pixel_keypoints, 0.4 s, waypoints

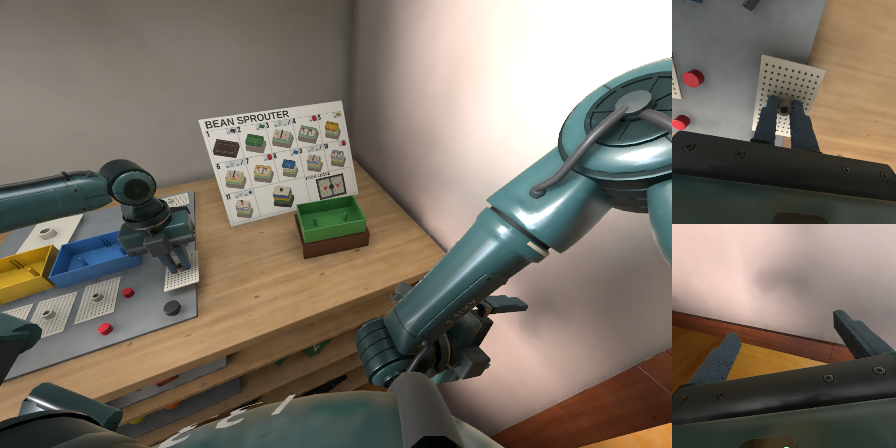R 249 171 401, 91 8 40, 24 -90 -37, 110. L -336 88 556, 0 75 67, 92 -25 29, 16. Base. Camera 489, 0 -74 -67

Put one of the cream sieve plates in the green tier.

R601676501 L393442522415508518401512523 B500500500
